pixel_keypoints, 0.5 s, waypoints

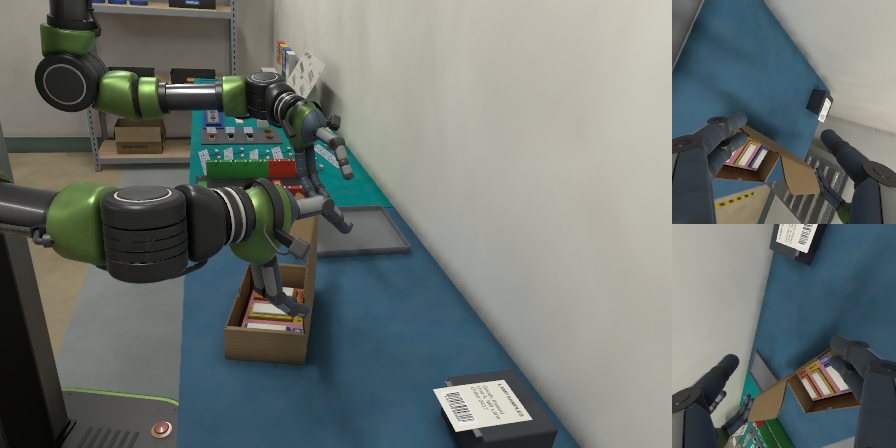R -22 51 644, 52 46 72, -52 84 -16, 100, tips 0 -59 145, 12 58 147, -12 58 147. L -7 -71 896, 42 90 -14, 48 -35 -81, 81, tips 0 50 146, 12 -48 146, -12 -48 147. Base. Camera 543, 7 -89 -45

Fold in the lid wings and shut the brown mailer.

R467511539549533519483639531t500500500i500500500m500500500 L482375496534446520495479509t500500500i500500501m500500500 B500500500
